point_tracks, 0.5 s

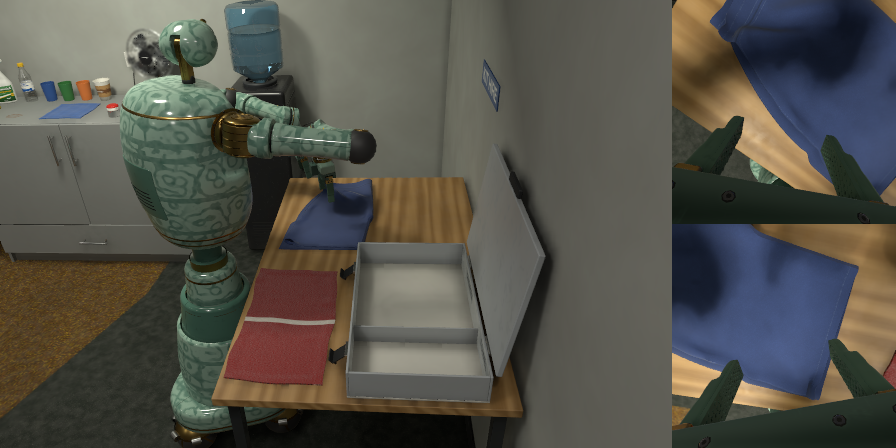R -31 -107 1801, 10 85 53, 31 48 -82, 89. L -112 -197 1962, 24 79 56, 33 48 -81, 81. Base. Camera 997, -5 -86 -52
0: (321.8, 158.5, 1.738)
1: (321.0, 184.3, 1.845)
2: (330.6, 198.2, 1.756)
10: (294.9, 140.0, 1.895)
11: (308.4, 174.4, 1.921)
12: (300.4, 163.6, 2.003)
base: (0.000, 0.000, 0.000)

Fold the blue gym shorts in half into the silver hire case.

0: (337.6, 157.6, 1.771)
1: (337.7, 183.2, 1.877)
2: (344.0, 196.5, 1.790)
10: (297.6, 148.6, 1.899)
11: (307.9, 183.8, 1.924)
12: (303.3, 172.2, 2.005)
